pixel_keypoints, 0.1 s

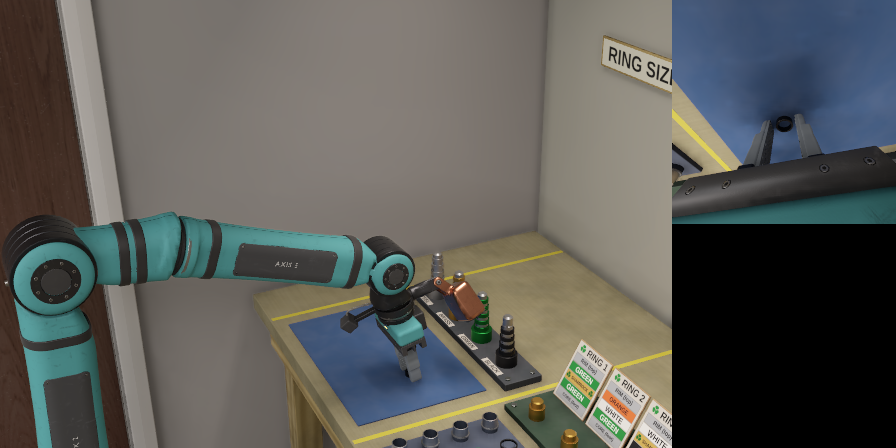R 133 259 1747, 23 84 48, -37 -38 85, 31. Camera 999, -4 -90 -43

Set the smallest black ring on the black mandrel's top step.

R559634500577720504568707496
